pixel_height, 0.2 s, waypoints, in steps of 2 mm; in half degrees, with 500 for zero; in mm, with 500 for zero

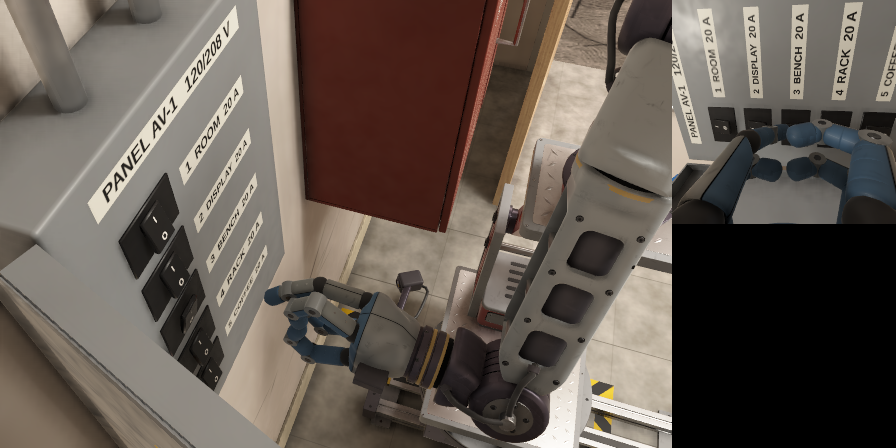R -61 567 342, -93 -9 36, -7 100 6, 0, tips 0 0 147, 18 11 108, -18 11 108, -18 -11 108. Camera 1872, 0 79 62, 100 0 0

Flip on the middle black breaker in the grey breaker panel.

R262317648505497518500i500500500m500501501r500501500
